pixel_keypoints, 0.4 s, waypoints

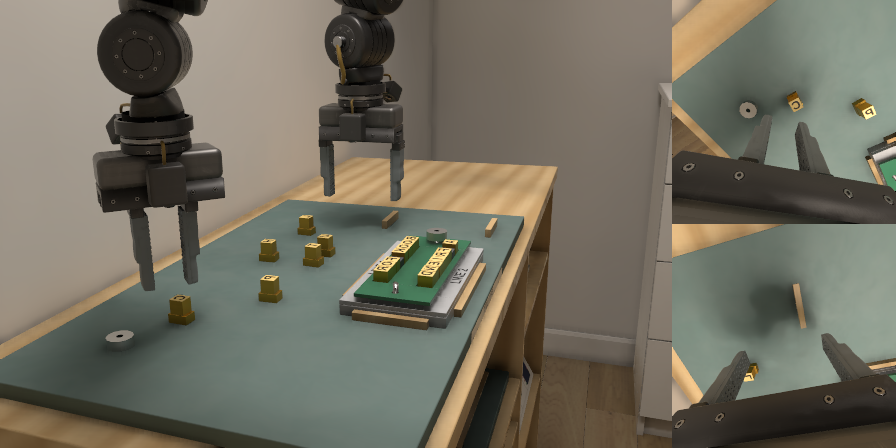R 38 -50 996, 3 96 28, 93 8 -36, 90. L -163 48 670, 2 96 28, 91 -13 38, 30. Base. Camera 307, -3 -96 -28

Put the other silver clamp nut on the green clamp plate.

R523323500 L263414456305594461250610456
